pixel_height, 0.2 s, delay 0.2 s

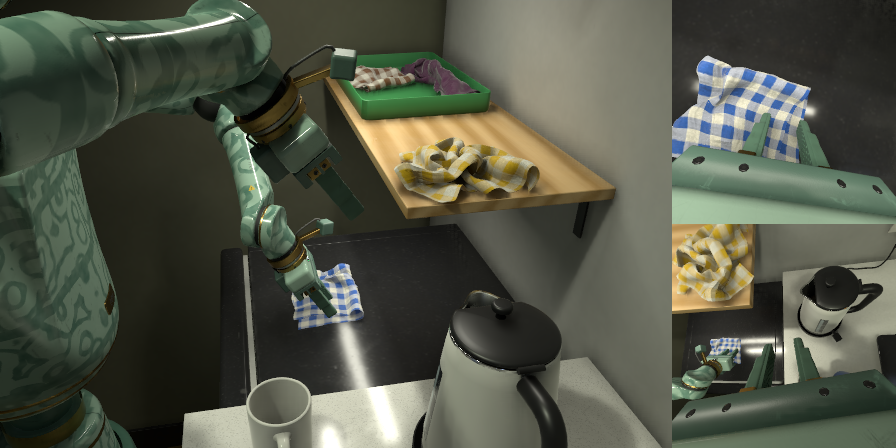R 6 281 563, 53 83 19, 34 0 -94, 28. L -25 651 866, 50 86 9, 18 0 -98, 37. Base. Camera 679, -1 48 87, 100 1 0

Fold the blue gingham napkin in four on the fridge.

R344199398 L326305020500500500500 B500500500
